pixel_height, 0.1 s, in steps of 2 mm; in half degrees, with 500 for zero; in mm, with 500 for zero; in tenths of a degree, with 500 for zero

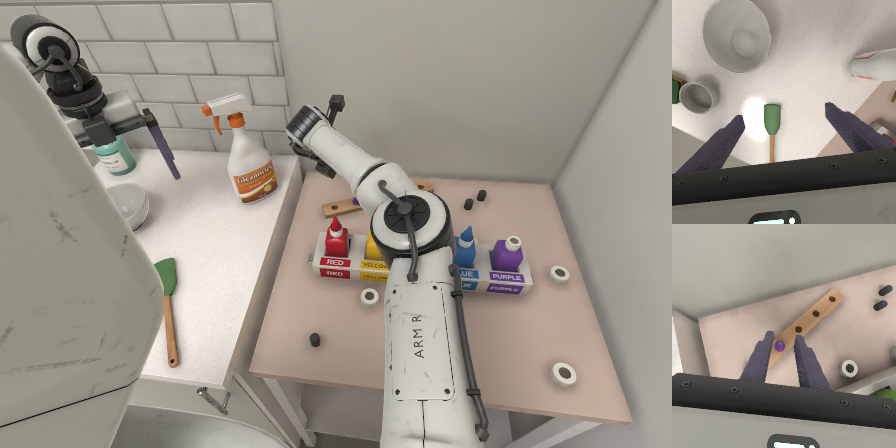R 14 568 637, 31 84 45, 83 -1 -56, 34. L -397 440 491, 0 100 0, 84 0 55, 128. Base. Camera 1538, -4 76 65, 100 6 0

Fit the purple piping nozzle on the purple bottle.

R355182470502506500500 L137185549500500500500 B500500500
